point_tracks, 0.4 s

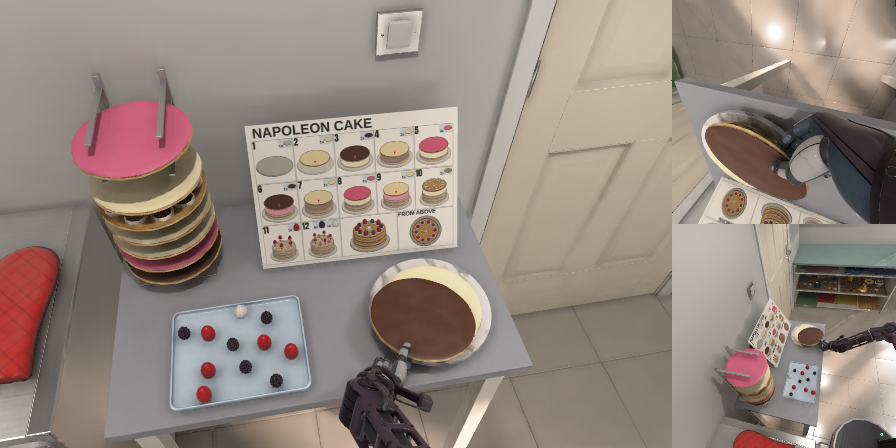R 123 221 937, 42 -62 66, -3 72 70, 5, tips 12 31 104, 20 49 105, 5 48 105, -8 35 47, -18 35 43. Base. Camera 1721, -1 -65 -76
0: (380.1, 407.2, 0.859)
1: (406.1, 345.1, 0.929)
2: (404.4, 353.0, 0.946)
3: (0.012, 0.031, 0.104)
4: (0.020, 0.049, 0.105)
5: (0.005, 0.048, 0.105)
6: (-0.008, 0.035, 0.047)
7: (-0.018, 0.035, 0.043)
base: (0.000, 0.000, 0.000)

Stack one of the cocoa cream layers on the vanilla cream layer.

0: (382.7, 400.0, 0.859)
1: (405.8, 349.9, 0.952)
2: (403.5, 358.1, 0.962)
3: (0.012, 0.040, 0.101)
4: (0.019, 0.045, 0.104)
5: (0.005, 0.043, 0.103)
7: (-0.018, 0.034, 0.044)
